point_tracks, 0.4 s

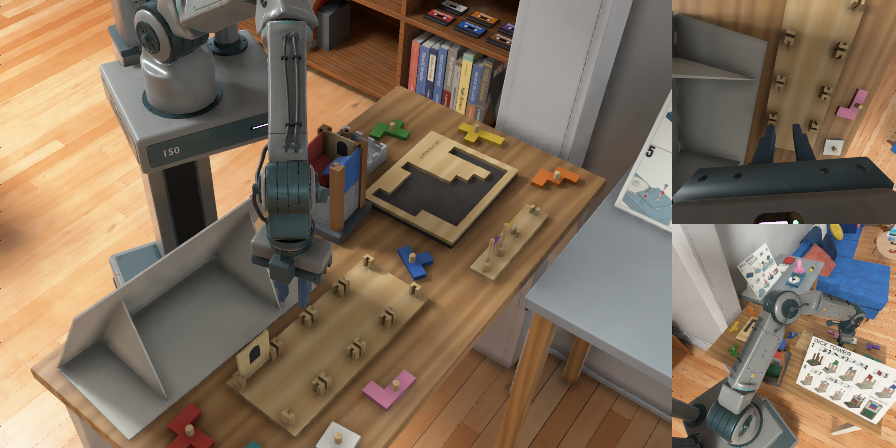R -66 111 1208, -1 72 70, 93 27 -26, 24. Base. Camera 1079, 1 -71 -71
0: (290.1, 240.4, 1.124)
1: (279.7, 290.3, 1.213)
2: (305.6, 298.5, 1.202)
base: (0.000, 0.000, 0.000)

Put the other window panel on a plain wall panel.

0: (250.3, 272.8, 1.114)
1: (244.5, 318.0, 1.207)
2: (265.8, 332.1, 1.188)
